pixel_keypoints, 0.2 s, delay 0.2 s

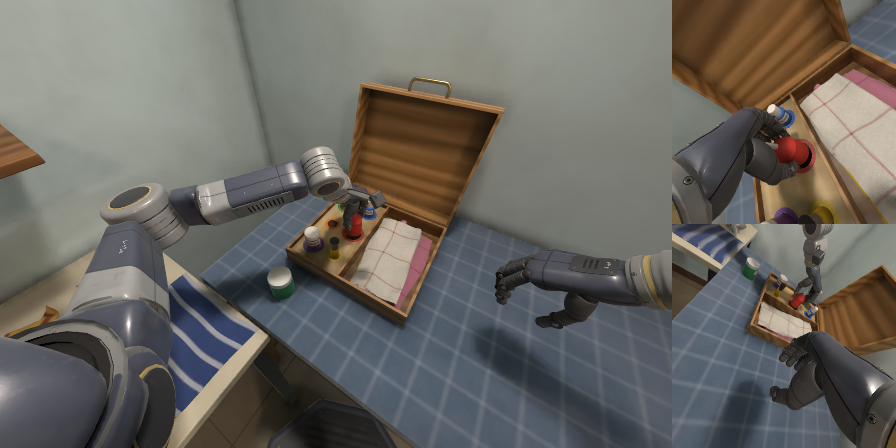R 302 135 382, 0 70 72, -69 -52 51, 41, tips 15 19 124, 21 75 125, 4 75 125, -13 75 122, -27 78 109. L 48 -9 630, 0 70 72, -53 61 -59, 33, tips 15 -21 124, 21 -69 125, 4 -69 125, -12 -64 121, -28 -90 109. Base. Head 11 46. Camera 532, 0 -69 -72

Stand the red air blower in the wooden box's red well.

R739560500709646497664603503t500500500i500500500m500500500r500500500l500500500 L520441509513501515520489501t501490498i500507498m500503499r500500500l500500500 B500500500
